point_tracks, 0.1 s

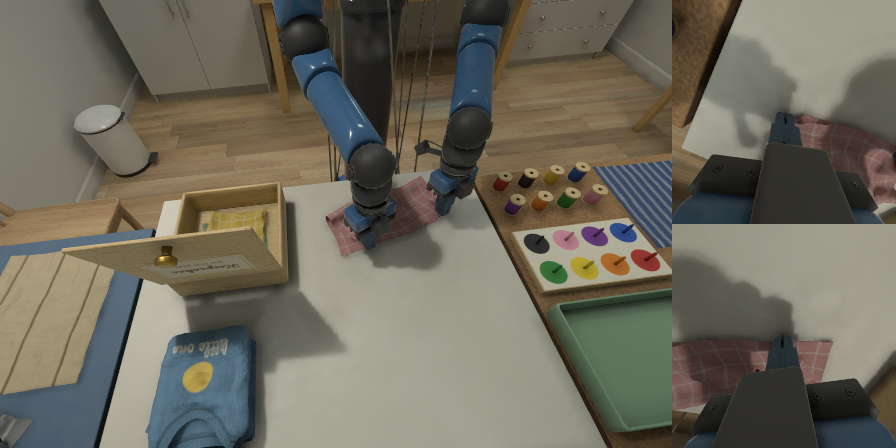R 73 39 698, 6 61 79, -85 45 -29, 2. L 256 -38 744, 6 61 79, -85 45 -28, 2. Base. Camera 609, -4 -58 -81
0: (369.3, 205.5, 0.603)
1: (371.6, 238.1, 0.701)
2: (363.6, 242.7, 0.694)
10: (453.9, 169.5, 0.650)
11: (438.3, 209.0, 0.741)
12: (445.1, 205.1, 0.747)
base: (0.000, 0.000, 0.000)

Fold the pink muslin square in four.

0: (366.5, 198.8, 0.590)
1: (370.5, 233.7, 0.687)
2: (361.3, 238.8, 0.680)
10: (452.6, 163.2, 0.637)
11: (437.6, 204.7, 0.727)
12: (444.8, 200.5, 0.734)
